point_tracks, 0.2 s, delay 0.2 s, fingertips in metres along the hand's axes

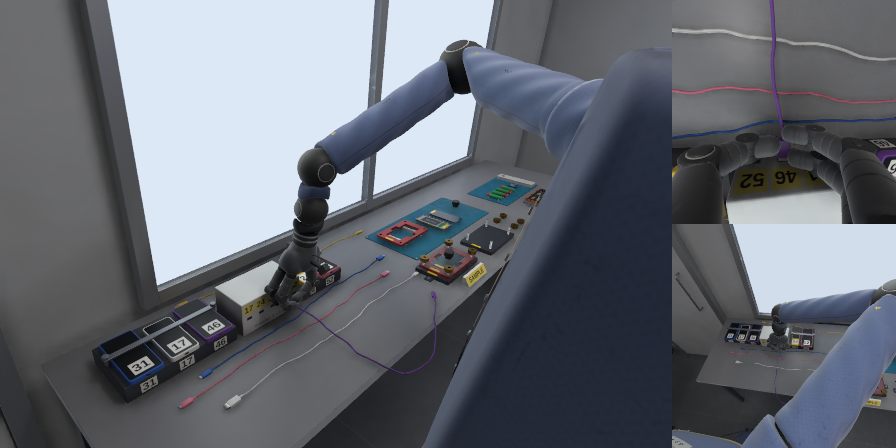R -114 201 1081, -22 89 39, -67 15 -73, 4, tips 0 -16 158, 15 7 161, -15 15 160. Base. Camera 707, 4 -90 -44
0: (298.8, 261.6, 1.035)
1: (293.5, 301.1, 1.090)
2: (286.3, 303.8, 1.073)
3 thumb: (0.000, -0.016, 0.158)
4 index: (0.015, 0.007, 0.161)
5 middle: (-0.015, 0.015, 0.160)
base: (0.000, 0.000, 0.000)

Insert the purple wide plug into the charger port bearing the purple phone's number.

0: (296.8, 260.7, 1.038)
1: (290.9, 300.3, 1.092)
2: (285.0, 302.5, 1.078)
3 thumb: (0.000, 0.004, 0.146)
4 index: (0.015, -0.011, 0.149)
5 middle: (-0.015, -0.002, 0.150)
